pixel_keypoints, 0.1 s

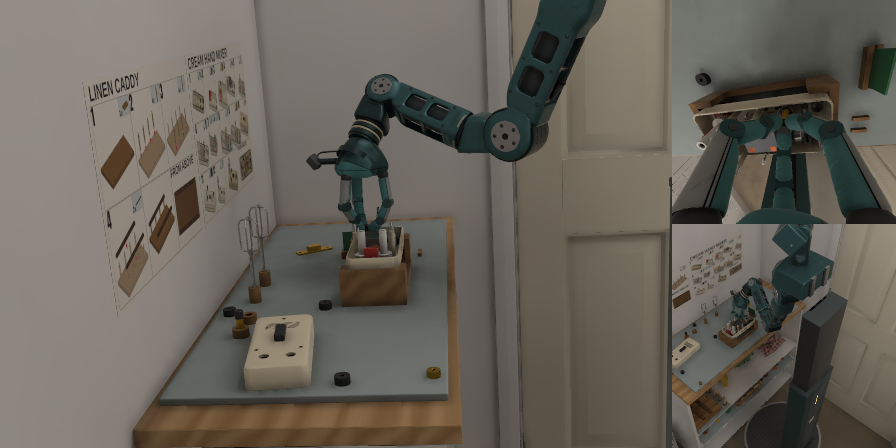R 53 2 1612, 6 99 16, 73 -15 66, 7, tips 0 -12 151, 9 5 151, -12 7 152. Base. Camera 527, -8 -96 -25

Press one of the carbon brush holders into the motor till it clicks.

R524410501519510498537505505t500525484i469482473m532481473 B500500500
